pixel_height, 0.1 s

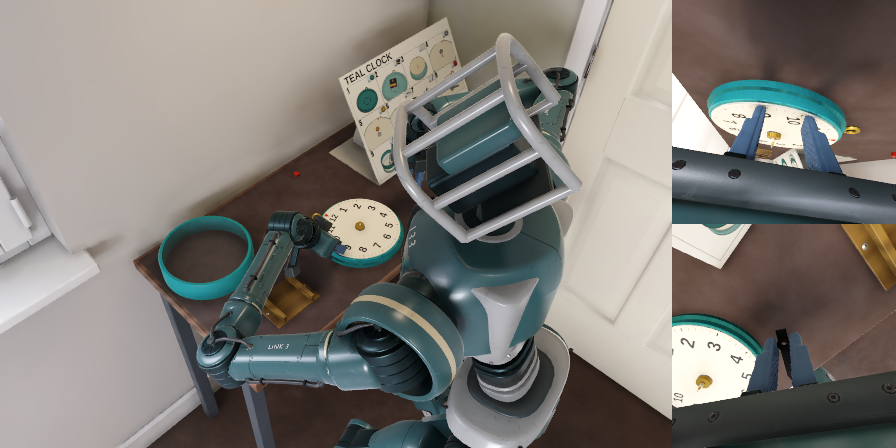R 178 1017 1067, 1 100 -1, 98 0 20, 14. L -16 1056 912, 43 78 45, -73 1 69, 40. Base. Camera 1093, -1 74 68, 100 1 0

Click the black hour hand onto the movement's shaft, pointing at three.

R400188080499481501492 L332244033499500500501 B500500500
